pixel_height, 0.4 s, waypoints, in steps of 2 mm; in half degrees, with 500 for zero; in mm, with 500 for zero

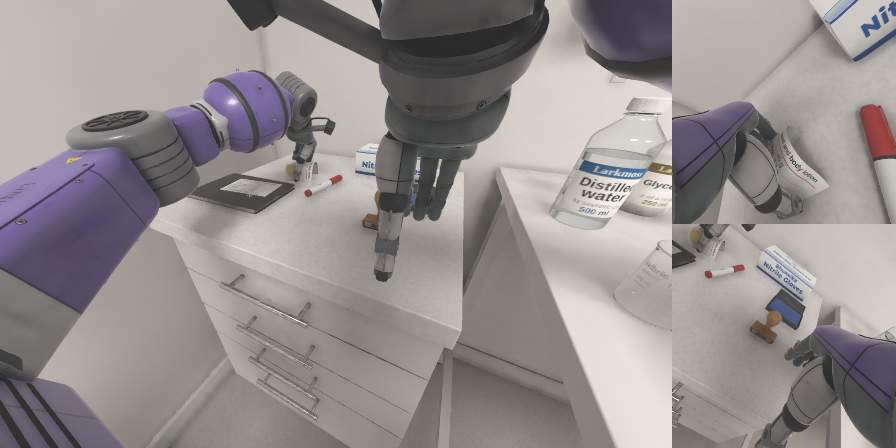R 65 125 188, -2 100 -3, 44 3 90, 96, tips 15 -12 123, 21 106 124, 4 106 125, -13 107 122. L -95 211 621, -23 97 6, -17 2 -99, 40, tips 11 -8 124, 14 -83 125, 6 -43 74, -10 -40 66. Camera 1095, 0 53 85, 100 0 0

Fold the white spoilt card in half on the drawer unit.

R399230485500500500500 L301173439500500500460t507454489i505542488m500500497r500500497
